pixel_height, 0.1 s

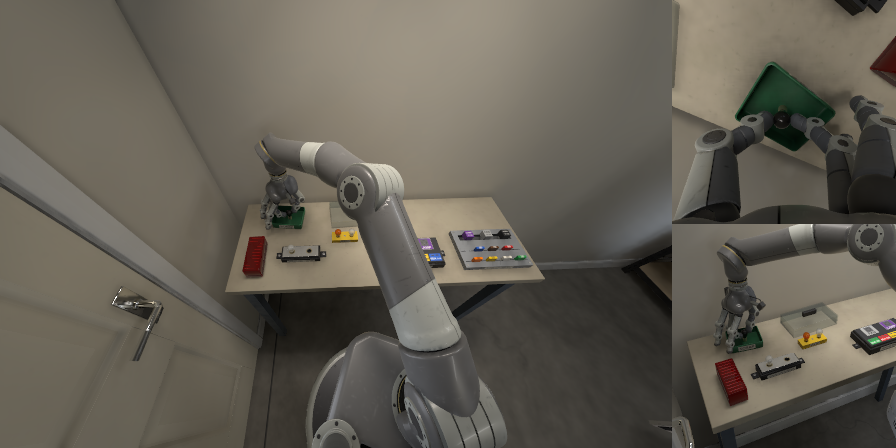R -193 677 594, 0 100 0, -87 0 -49, 22, tips 0 -26 175, 30 94 176, 0 19 178, -30 95 176. Base. Camera 729, 0 79 62, 100 0 0

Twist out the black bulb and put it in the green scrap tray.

R287209057500499500511t500491500i500507496m500510500r500507497 B500500500
